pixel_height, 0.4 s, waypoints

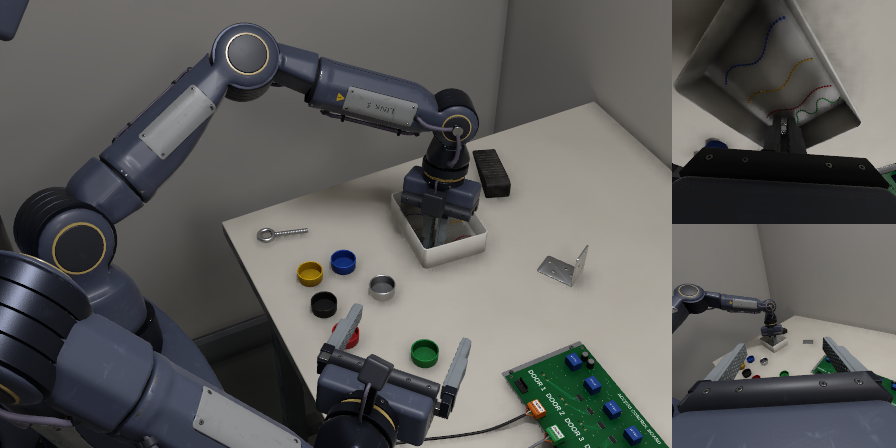R 52 754 607, 37 14 92, 93 5 -38, 110. L 121 1031 1008, -10 97 -22, 91 0 -42, 8. Camera 1049, -2 70 72, 100 3 0

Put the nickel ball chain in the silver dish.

R406333295500500500500 L433243017521500490501
